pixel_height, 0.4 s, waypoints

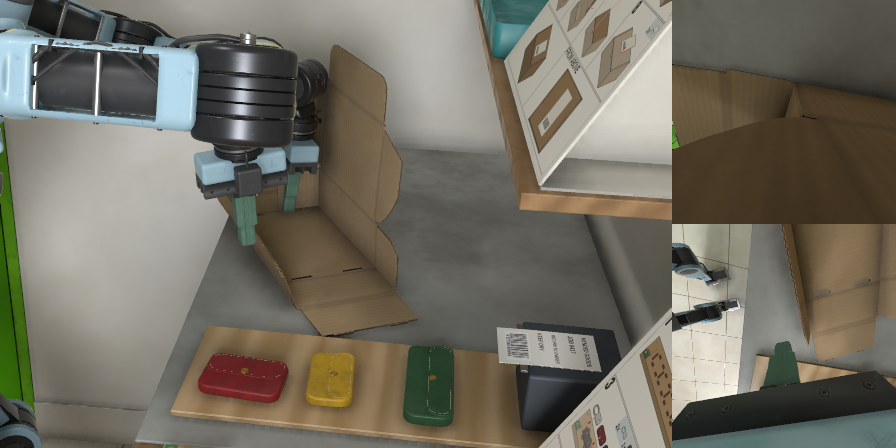R -95 584 1174, 8 100 3, 93 -9 36, 0. L -52 678 1488, -8 100 -3, 34 0 -94, 2. Base. Camera 694, 2 43 90, 100 -4 0

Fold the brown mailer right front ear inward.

R249246091500500500500 L286209002498499502498 B500500500
